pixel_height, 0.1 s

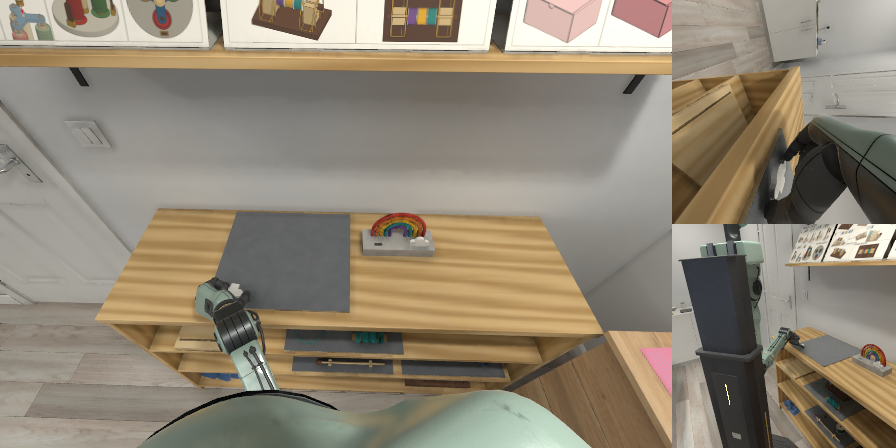R -294 766 405, 12 67 73, -99 -1 17, 43, tips 17 13 148, 19 99 150, 8 52 89, -13 49 79. Base. Head -40 49. Camera 789, 0 76 65, 100 0 0

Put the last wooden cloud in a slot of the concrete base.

R230292021500500500492t502506500i501494500m500500500r500500500 B500500500
